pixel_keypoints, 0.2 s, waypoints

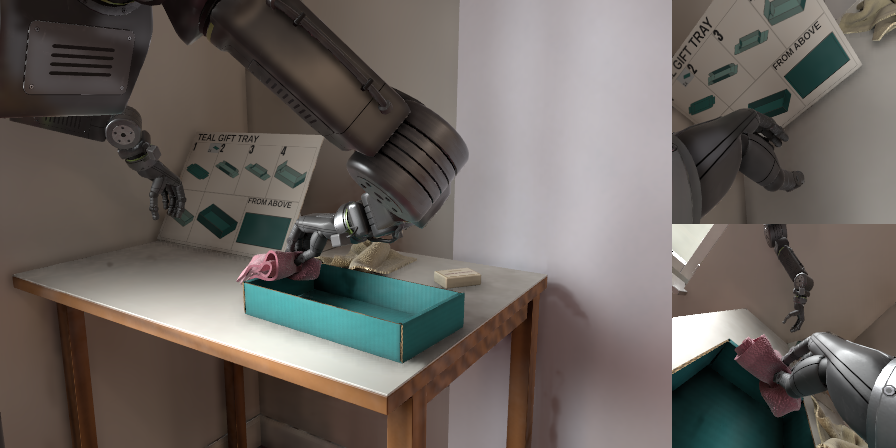R -61 61 1010, -38 79 49, -67 -60 45, 0, tips 16 40 102, 19 54 107, 0 48 105, -11 42 103, -23 43 92. L -357 -22 1273, -4 99 13, -54 9 -84, 44, tips 13 -11 104, 17 -68 105, 3 -68 105, -11 -68 103, -24 -69 91. Base. Camera 1082, -1 -98 -20

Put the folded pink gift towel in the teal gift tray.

R497488493473578495465567495t505534473i497467484m504487493r500500500l500500500 L331398500318485498344481502t500500500i500499500m500500500r500500500l500500500 B500500500
